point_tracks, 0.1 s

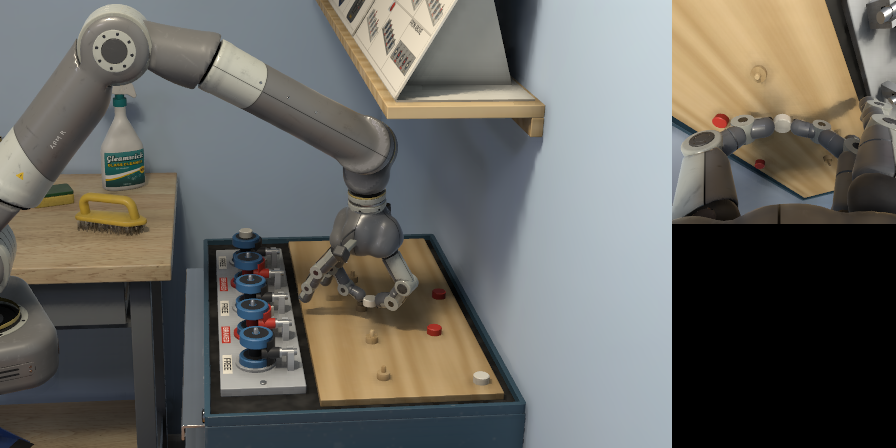R 55 126 1785, 3 88 48, -86 -22 46, 19, tips 0 -24 158, 30 104 172, 0 18 160, -30 103 172. Base. Camera 799, 2 -94 -35
0: (367.0, 236.0, 1.728)
1: (378.9, 303.3, 1.776)
2: (358.0, 297.3, 1.794)
3: (0.000, -0.024, 0.158)
4: (0.030, 0.104, 0.172)
5: (0.000, 0.018, 0.160)
6: (-0.030, 0.103, 0.172)
base: (0.000, 0.000, 0.000)

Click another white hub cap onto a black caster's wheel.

0: (340.8, 219.1, 1.723)
1: (349.3, 285.9, 1.774)
2: (336.5, 282.3, 1.785)
3: (0.000, -0.021, 0.156)
4: (0.030, 0.101, 0.173)
5: (0.000, 0.014, 0.158)
6: (-0.030, 0.100, 0.173)
